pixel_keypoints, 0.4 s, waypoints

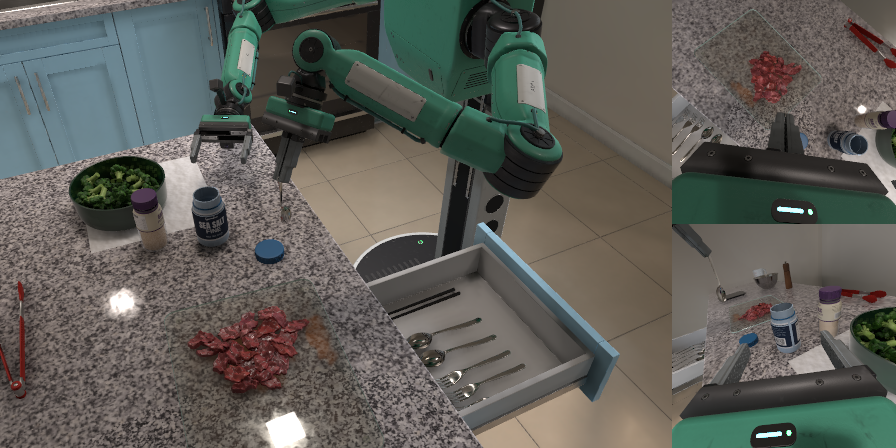R -259 -148 1340, -4 75 -66, -100 -2 4, 100. L -91 -84 1033, -29 94 18, -84 -34 42, 2. Camera 994, 0 -77 -64

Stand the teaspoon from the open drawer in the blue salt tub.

R391347500409400500356398500 L440300537400379543406389535
